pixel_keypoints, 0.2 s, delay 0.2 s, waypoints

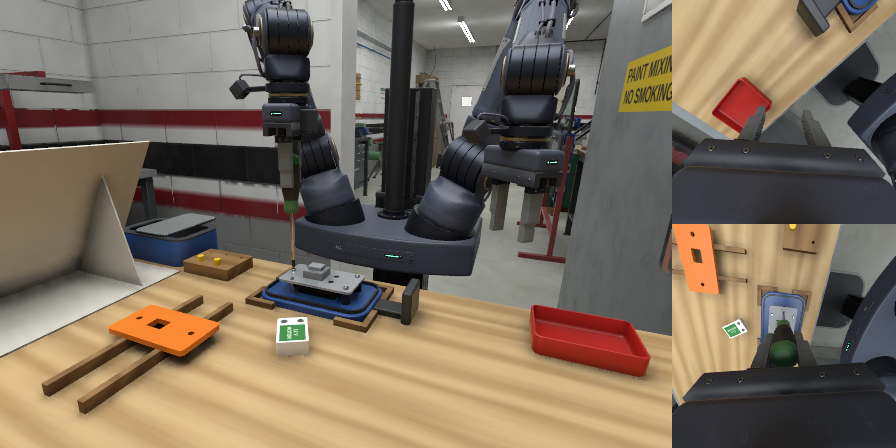R -77 -77 644, 0 96 29, 22 -28 94, 29. L 267 6 579, -1 96 28, -27 -27 92, 52. Base. Camera 1198, 1 -96 -28

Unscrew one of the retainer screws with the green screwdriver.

R452327505453438525456435484 L684386500657495500690515500 B500500500
